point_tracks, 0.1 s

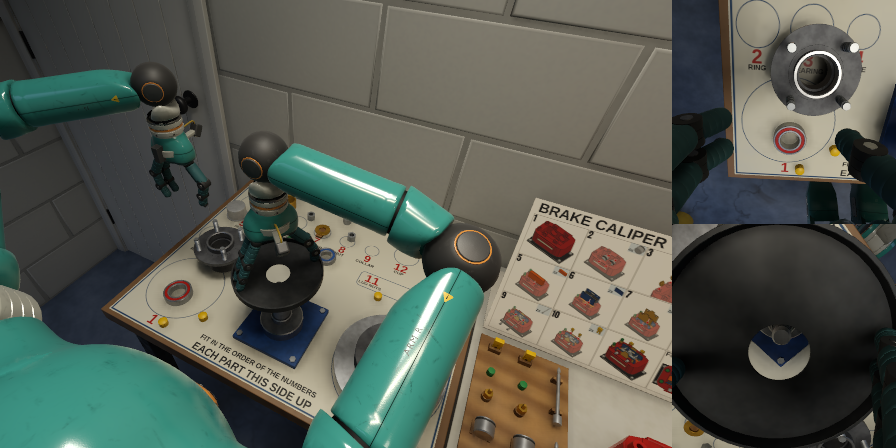R -111 80 679, -4 75 66, -91 24 -33, 126, tips 0 -76 143, 12 70 150, -12 69 150. L -319 -64 787, -4 74 67, 90 32 -29, 70, tips 0 44 145, 12 -43 147, -12 -43 147. Base. Camera 710, 5 -74 -67
0: (269.7, 217.0, 0.600)
1: (311.9, 255.7, 0.703)
2: (234.9, 278.1, 0.656)
3: (0.000, -0.076, 0.143)
4: (0.012, 0.070, 0.150)
5: (-0.012, 0.069, 0.150)
10: (170.7, 143.0, 0.707)
11: (202.0, 199.0, 0.775)
12: (168.8, 186.8, 0.800)
13: (0.000, 0.044, 0.145)
14: (0.012, -0.043, 0.147)
15: (-0.012, -0.043, 0.147)
base: (0.000, 0.000, 0.000)

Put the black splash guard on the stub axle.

0: (270.3, 218.9, 0.602)
1: (311.9, 257.3, 0.706)
2: (235.1, 279.5, 0.657)
3: (0.000, -0.115, 0.113)
4: (0.012, 0.099, 0.124)
5: (-0.012, 0.098, 0.124)
10: (170.6, 143.2, 0.706)
11: (201.9, 199.3, 0.774)
12: (168.6, 186.9, 0.800)
13: (0.000, 0.044, 0.146)
